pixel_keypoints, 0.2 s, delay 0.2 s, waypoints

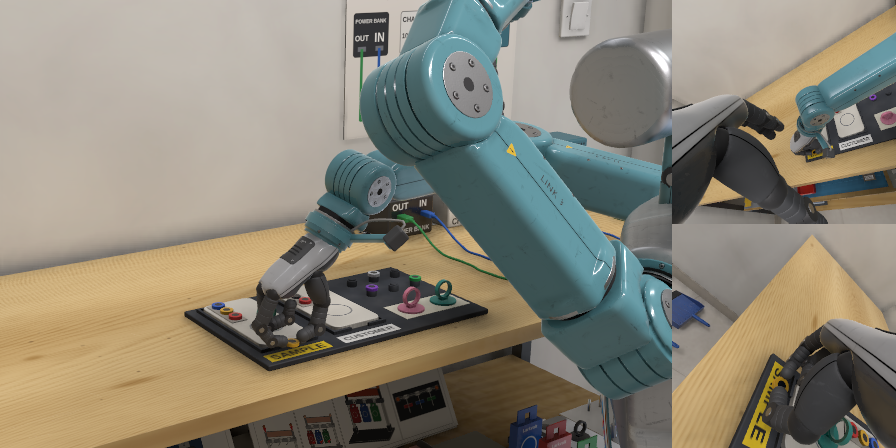R -56 151 1298, -2 96 28, -87 12 -48, 5, tips 18 32 107, 18 60 108, 6 44 68. L 125 -119 1164, -2 96 28, 86 16 -49, 96, tips 15 12 123, 21 -106 124, 4 -106 125. Base. Camera 1373, 2 -96 -28

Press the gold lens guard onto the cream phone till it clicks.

R457490531463624529449627531t500506498i501494497m500500497 L616174500 B500500500
